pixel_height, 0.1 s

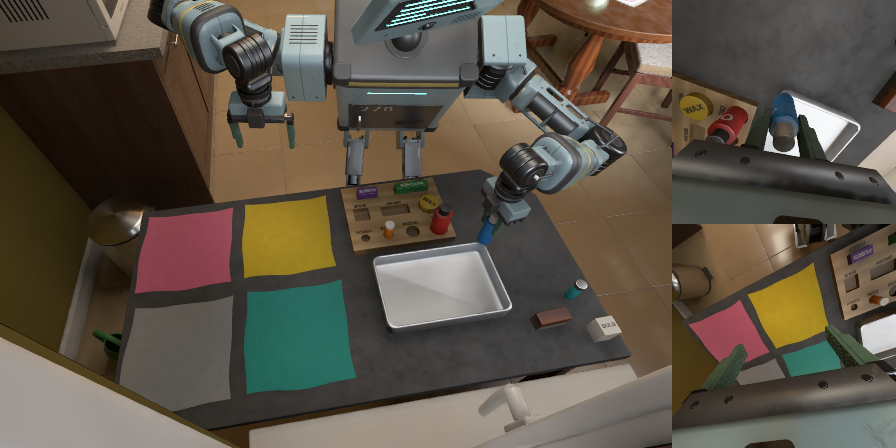R -170 612 672, 0 100 0, 100 0 -4, 110. L 377 791 561, 0 100 0, 32 0 -95, 35. Base. Camera 925, -1 81 58, 100 1 0

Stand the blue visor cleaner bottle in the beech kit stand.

R265141312500500500500 L478226138500500501497 B500500500
